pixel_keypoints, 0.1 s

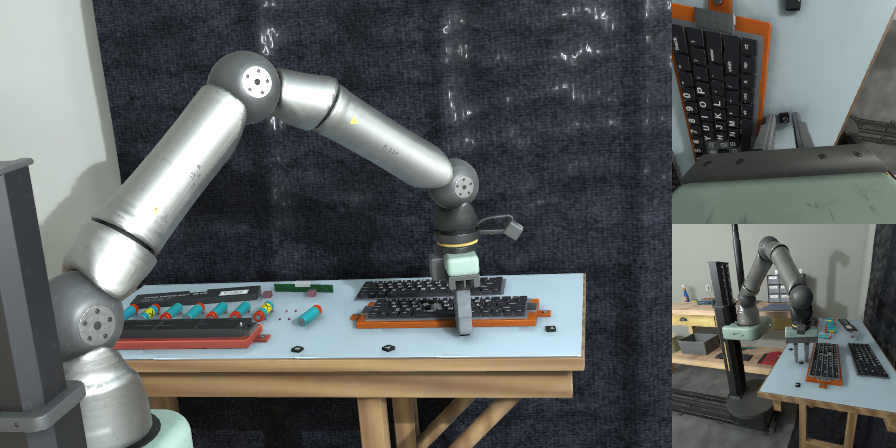R 200 155 1582, 10 97 23, 1 23 -97, 24. Camera 548, -10 -97 -23

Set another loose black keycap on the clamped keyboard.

R620540501624643501628656501
